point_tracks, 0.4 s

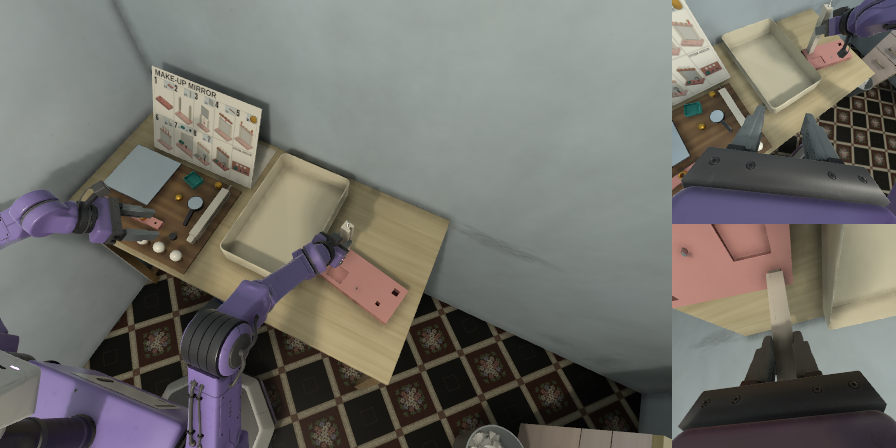R 19 51 1085, 40 -19 89, -80 -56 24, 27. L -447 1 881, 63 10 77, 35 85 -40, 52. Base. Camera 1935, 4 -44 -89
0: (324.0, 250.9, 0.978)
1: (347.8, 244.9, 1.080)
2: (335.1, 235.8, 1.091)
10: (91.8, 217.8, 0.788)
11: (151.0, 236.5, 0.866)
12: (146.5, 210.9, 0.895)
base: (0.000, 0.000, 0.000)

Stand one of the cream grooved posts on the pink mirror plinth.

0: (323.7, 252.7, 0.988)
1: (346.1, 245.6, 1.091)
2: (336.2, 238.5, 1.100)
10: (91.8, 217.7, 0.788)
11: (151.1, 236.4, 0.866)
12: (146.6, 210.9, 0.895)
